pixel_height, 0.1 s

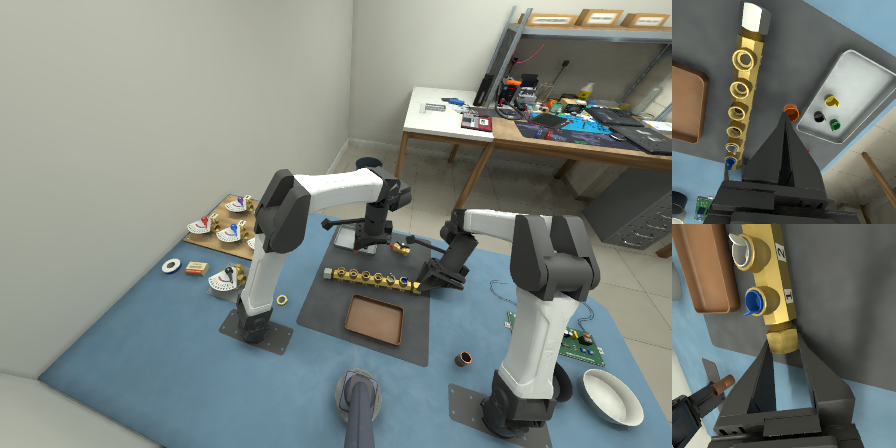R 253 619 343, -39 83 -41, 16 50 85, 31. L 63 550 434, 1 100 0, 9 -1 100, 0. Camera 645, 0 72 70, 100 0 0

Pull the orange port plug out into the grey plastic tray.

R418284026500500500490 L351240081500495500500
